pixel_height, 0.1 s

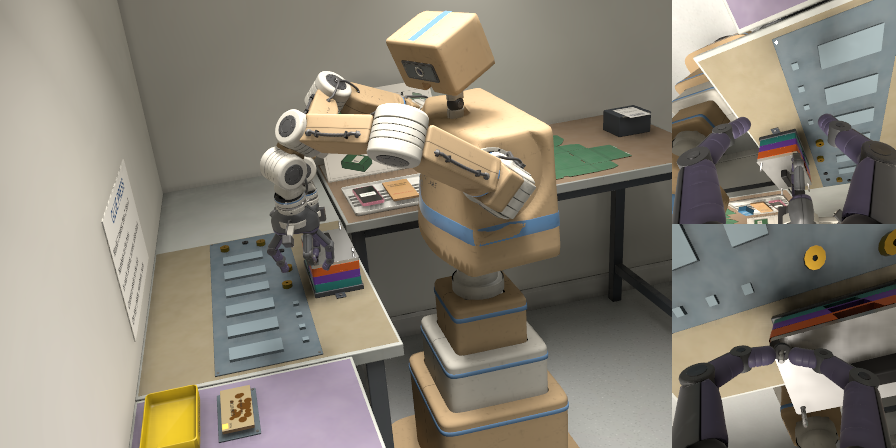R -141 723 1507, 0 100 0, 16 0 99, 11, tips 0 -15 130, 0 12 131. L -142 628 1294, 2 97 24, -99 0 10, 68, tips 0 43 146, 0 -42 147. Base. Camera 810, -5 39 92, 99 12 0

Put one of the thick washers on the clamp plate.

R314262082500500500489t500504498i500494497 L304264182500500500501t500501500i500500500 B500500500
